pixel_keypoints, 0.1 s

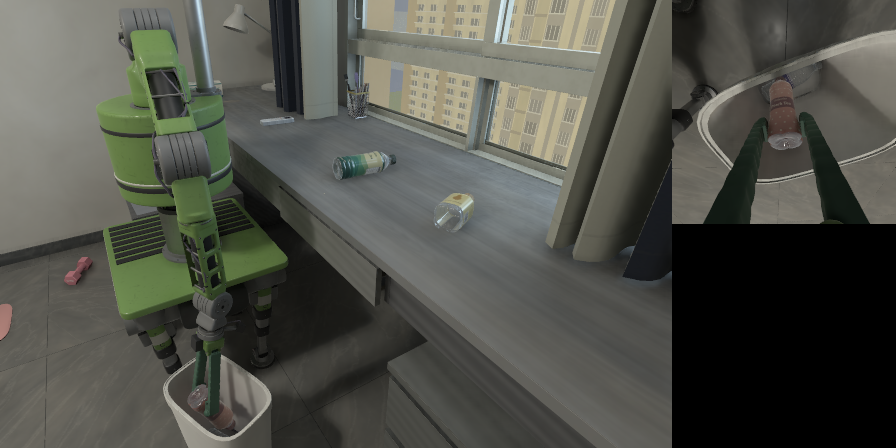R -375 502 1158, -16 94 31, 66 33 -67, 63. Camera 1279, -1 -87 -49

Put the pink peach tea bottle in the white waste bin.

R372707499361743507378778492
